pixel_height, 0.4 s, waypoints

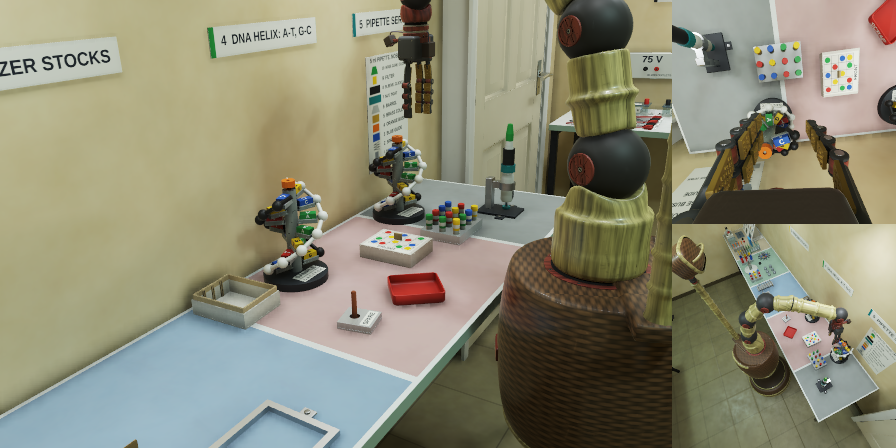R 190 277 1550, -1 100 0, -63 -1 -77, 60. Base. Camera 603, -2 35 94, 100 5 0

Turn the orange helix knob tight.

done
